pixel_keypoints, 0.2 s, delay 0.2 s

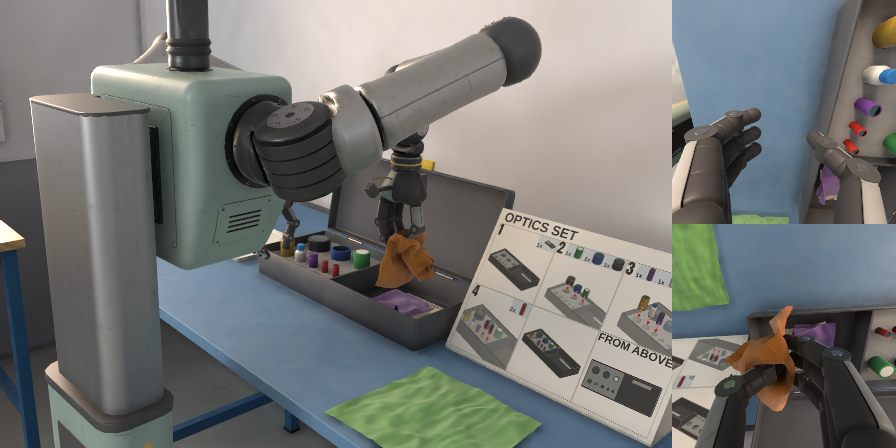R 130 35 1378, -3 96 29, -66 -24 71, 0, tips 0 -6 143, 23 6 145, 0 12 147, -23 5 145. L -139 48 1537, -2 95 30, 76 -18 63, 52, tips 0 36 145, 23 -34 147, 0 -34 147, -23 -34 147. Base. Camera 647, 2 -95 -30

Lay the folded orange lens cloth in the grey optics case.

R583434515583522517577519514t500507497i500498499m500492497r500498499 L437453500451526502422536499t500500500i500500500m500500500r500500500 B500500500
